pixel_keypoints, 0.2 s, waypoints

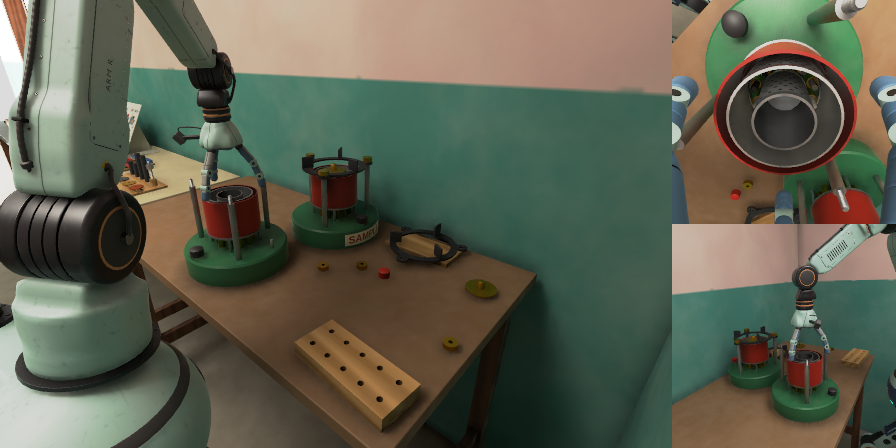R -261 -97 900, 2 90 43, 35 -41 84, 142, tips 0 -81 147, 70 40 147, -69 40 147. Base. Camera 506, -2 -90 -43

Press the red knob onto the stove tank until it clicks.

R383351489371441500408415482t500511500i490495500m510495500 B500500500
